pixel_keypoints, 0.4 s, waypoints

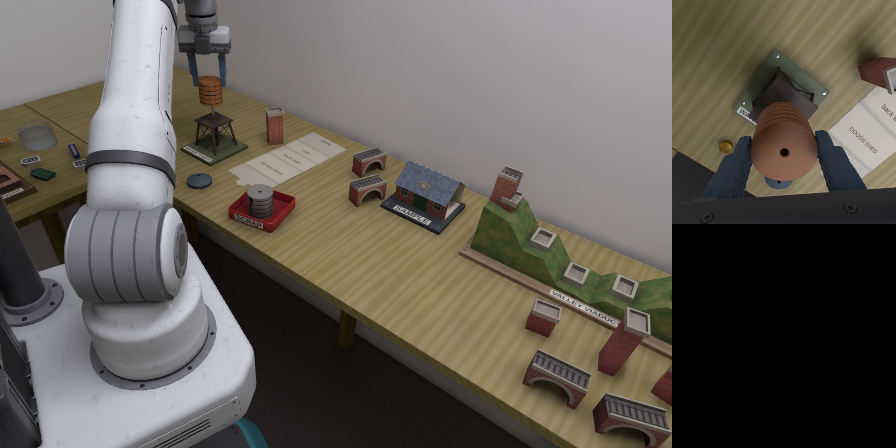R -304 -345 1105, -5 78 63, 99 -1 10, 53. Base. Camera 1430, 6 -78 -63

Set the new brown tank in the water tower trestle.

R369234523361308522388309522 B500500500
